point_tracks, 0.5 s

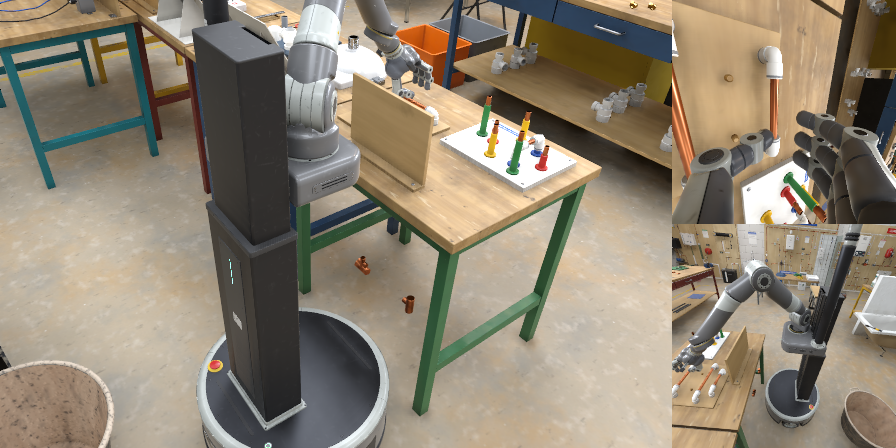R 264 -455 1909, 47 43 77, 67 -75 1, 27, tips 0 -26 175, 30 24 178, 0 24 178, -30 24 178. Base. Camera 936, 2 -79 -62
0: (400.4, 62.9, 1.816)
1: (409.5, 91.5, 1.908)
2: (418.9, 81.0, 1.909)
3: (0.000, -0.026, 0.175)
4: (0.030, 0.024, 0.178)
5: (0.000, 0.024, 0.178)
6: (-0.030, 0.024, 0.178)
base: (0.000, 0.000, 0.000)

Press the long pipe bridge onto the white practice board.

0: (397.2, 67.2, 1.838)
1: (406.0, 95.0, 1.931)
2: (415.2, 84.5, 1.932)
